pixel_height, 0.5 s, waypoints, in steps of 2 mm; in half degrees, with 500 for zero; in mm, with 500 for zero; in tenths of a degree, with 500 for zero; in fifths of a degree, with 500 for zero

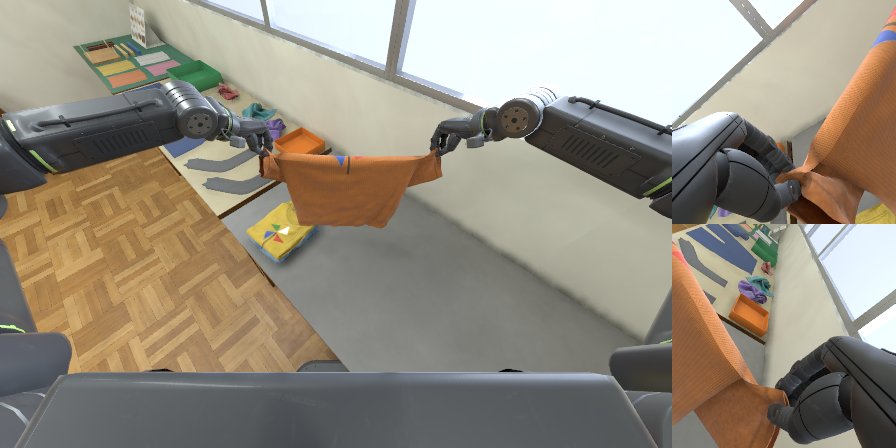R 258 360 478, -7 99 12, -45 -14 88, 0, tips 13 37 102, 18 47 105, 3 46 105, -11 42 102, -24 43 91. L -181 360 478, 7 99 12, -48 14 -87, 0, tips 13 -37 102, 17 -50 106, 4 -48 104, -11 -43 102, -23 -46 92. Base. Head 0 54. Camera 1587, 0 82 58, 100 0 0

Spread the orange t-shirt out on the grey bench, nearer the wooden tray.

R434149613503498498500t501512495i499492497m500497499r500501500l500500500 L263156613t501490496i500511496m500504498r500500500l500500500 B500500500
